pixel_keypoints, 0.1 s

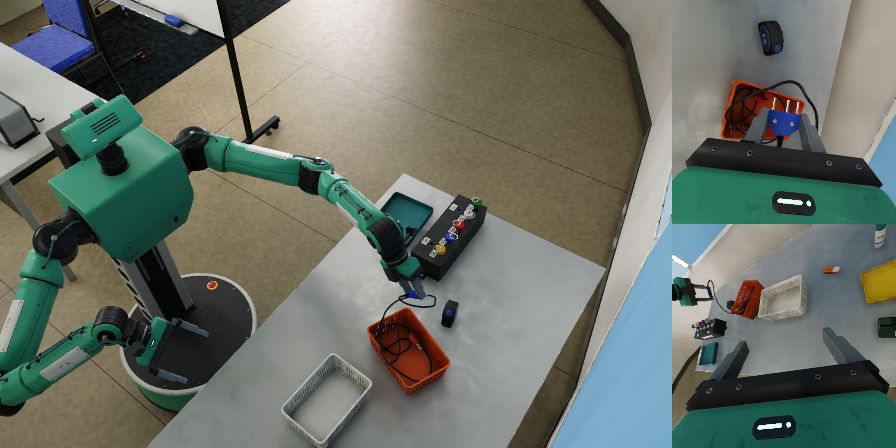R -351 324 1389, 83 43 37, -39 91 -17, 110. L 216 187 1553, 44 78 45, 57 15 -81, 44. Camera 1535, -5 -65 -76

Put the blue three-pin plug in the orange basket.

R311670500368658500345733500 L565565505586618510574608506
